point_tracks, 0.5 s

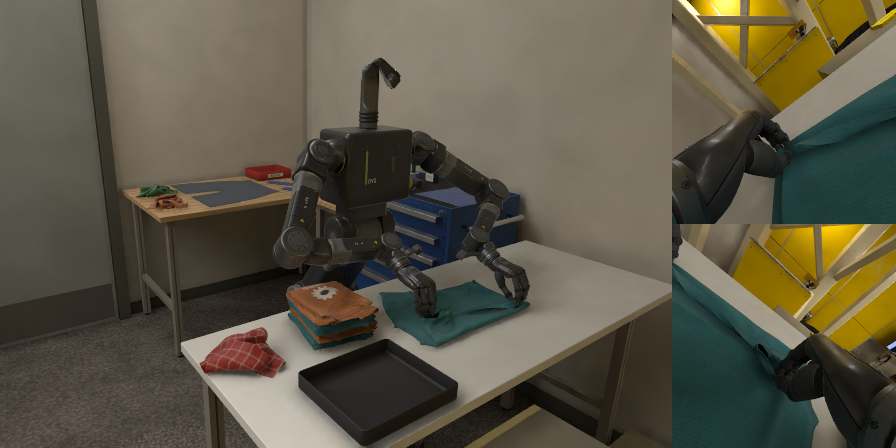R 263 250 1439, 18 98 1, 56 -10 -82, 0, tips 15 41 123, 21 54 126, 4 53 125, -13 48 122, -27 49 109. L 545 232 1535, 23 97 -4, -55 17 82, 0, tips 17 -44 122, 22 -58 125, 4 -58 125, -13 -53 122, -28 -55 110. Base. Camera 1482, 2 -96 -29
0: (419.1, 269.1, 1.438)
1: (424.3, 310.1, 1.447)
2: (429.3, 310.4, 1.431)
3: (0.015, 0.041, 0.123)
4: (0.021, 0.054, 0.126)
5: (0.004, 0.053, 0.125)
6: (-0.013, 0.048, 0.122)
7: (-0.027, 0.049, 0.109)
10: (503.7, 260.6, 1.541)
11: (510.5, 299.1, 1.543)
12: (516.0, 298.8, 1.527)
13: (0.017, -0.044, 0.122)
14: (0.022, -0.058, 0.125)
15: (0.004, -0.058, 0.125)
16: (-0.013, -0.053, 0.122)
17: (-0.028, -0.055, 0.110)
base: (0.000, 0.000, 0.000)

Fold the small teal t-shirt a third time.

0: (419.3, 269.6, 1.438)
1: (424.4, 310.6, 1.447)
2: (429.4, 310.9, 1.431)
3: (0.017, 0.054, 0.118)
4: (0.021, 0.044, 0.122)
5: (0.005, 0.049, 0.123)
10: (503.8, 260.6, 1.541)
11: (510.8, 299.1, 1.543)
12: (516.3, 298.8, 1.527)
13: (0.016, -0.052, 0.118)
14: (0.021, -0.050, 0.122)
15: (0.004, -0.053, 0.123)
17: (-0.028, -0.054, 0.110)
